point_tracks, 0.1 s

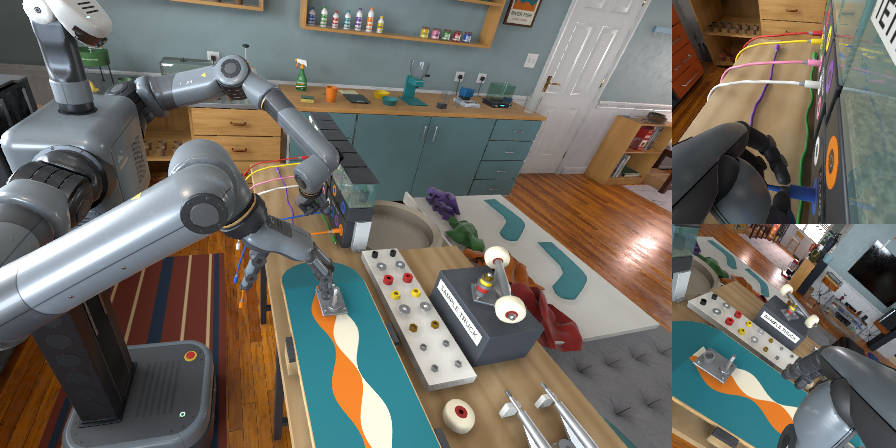R -81 90 555, -12 82 56, 97 -2 24, 96, tips 17 -13 122, 29 106 123, 6 107 125, -18 107 121. L -41 -34 1086, 44 65 62, 69 20 -70, 0, tips 16 -35 107, 25 -58 109, 6 -45 69, -13 -41 61. Base. Camera 1570, 12 -82 -56
0: (287.6, 217.0, 0.488)
1: (246.6, 281.9, 0.541)
2: (319.9, 277.5, 0.569)
3: (0.017, -0.013, 0.122)
4: (0.029, 0.106, 0.123)
5: (0.006, 0.107, 0.125)
6: (-0.018, 0.107, 0.121)
10: (302.5, 184.4, 1.011)
11: (324.0, 212.6, 1.079)
12: (319.8, 211.4, 1.093)
13: (0.016, -0.035, 0.107)
14: (0.025, -0.058, 0.109)
15: (0.006, -0.045, 0.069)
16: (-0.013, -0.041, 0.061)
base: (0.000, 0.000, 0.000)

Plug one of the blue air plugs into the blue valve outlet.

0: (287.2, 217.2, 0.488)
1: (246.1, 282.1, 0.541)
2: (319.5, 277.8, 0.569)
10: (297.7, 178.5, 0.998)
11: (320.8, 207.6, 1.062)
12: (314.7, 206.0, 1.082)
13: (0.018, -0.029, 0.108)
14: (0.026, -0.064, 0.109)
15: (0.006, -0.044, 0.074)
16: (-0.013, -0.040, 0.069)
